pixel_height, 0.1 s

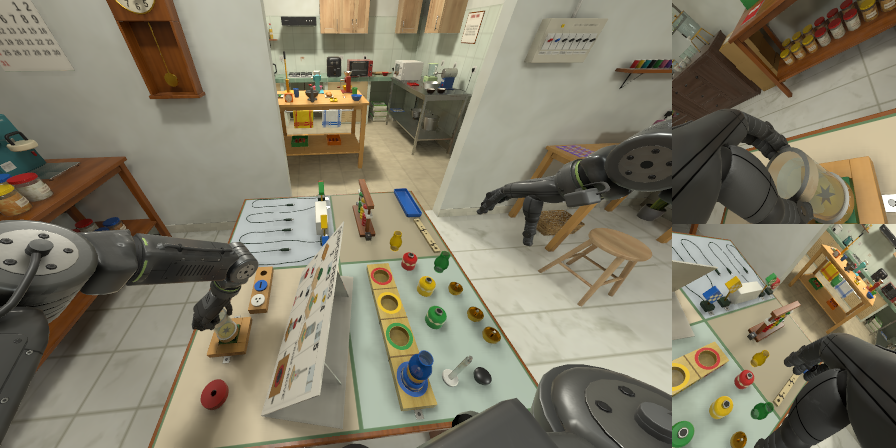R 326 282 333, 0 100 0, -35 0 94, 81, tips 13 -10 103, 18 89 104, 3 90 105, -11 90 102, -24 88 86. L -309 565 288, -1 100 2, 82 0 57, 41, tips 12 -12 104, 20 -66 105, 5 -66 105, -8 -34 53, -18 -33 49. Base. Camera 686, 0 65 76, 100 0 0

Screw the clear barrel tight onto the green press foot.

R503223405 L217317121500540500484t503470492i498518496m499517495r500500498l501500498 B500500500
